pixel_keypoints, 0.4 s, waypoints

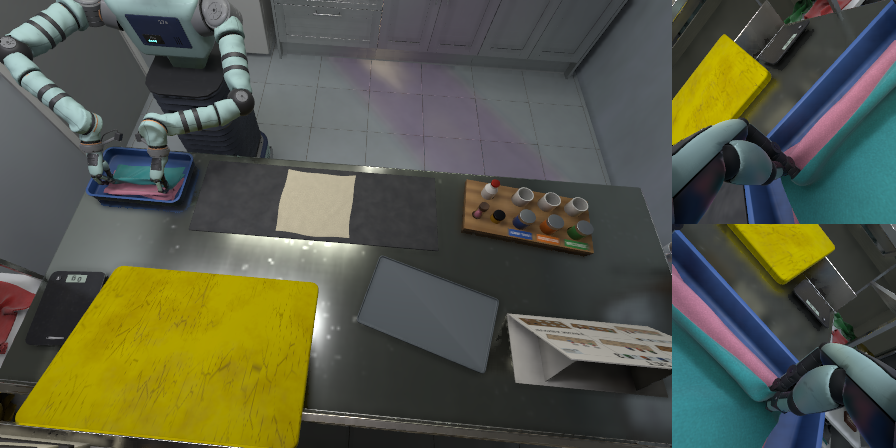R -785 -152 1193, -2 44 90, -9 89 -44, 0, tips 12 33 106, 20 40 105, 4 42 106. L -592 -138 1190, -1 44 90, 9 -89 44, 0, tips 8 -49 100, 17 -35 103, 4 -61 104. Base. Camera 1055, 1 -44 -90

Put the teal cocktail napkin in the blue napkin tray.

R254404502276432502274439502t502522492i496488495m500493496 L314411502331438501329445501t506490495i499509495m500501499 B500500500
